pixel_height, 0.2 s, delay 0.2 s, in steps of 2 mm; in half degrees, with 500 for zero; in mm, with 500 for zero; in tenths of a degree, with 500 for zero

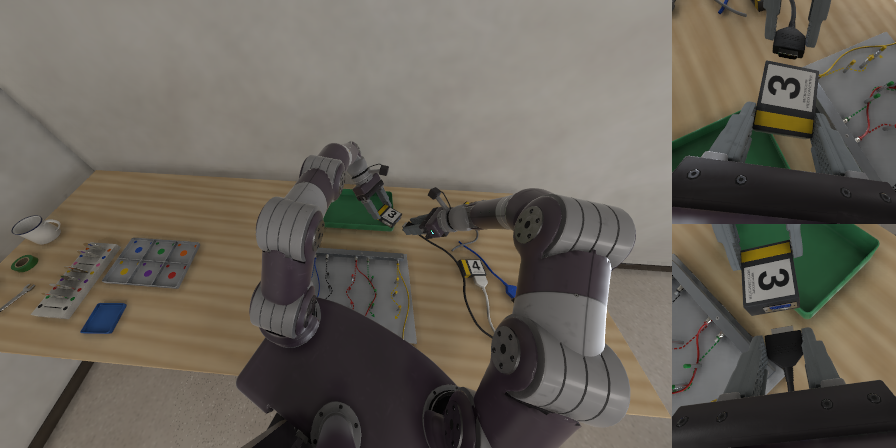R 252 616 427, -48 78 40, 65 1 76, 39. L 161 617 498, 53 71 -46, -66 1 -76, 60. Base. Camera 1560, 0 82 58, 100 0 0

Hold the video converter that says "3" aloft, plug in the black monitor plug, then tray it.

R410224474498500497462 L381209471500500500490 B500500500
